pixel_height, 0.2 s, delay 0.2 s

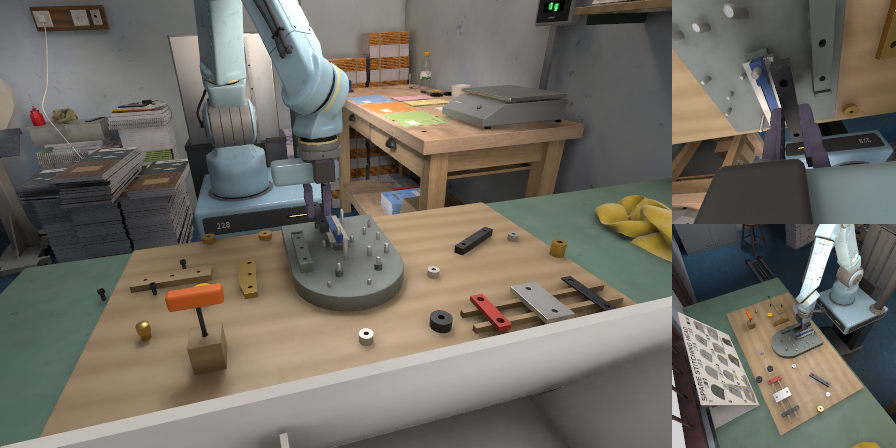R -33 257 584, 0 100 -1, -97 0 -23, 15. Camera 349, -2 44 90, 100 4 0

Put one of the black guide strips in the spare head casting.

R322217074500500500485
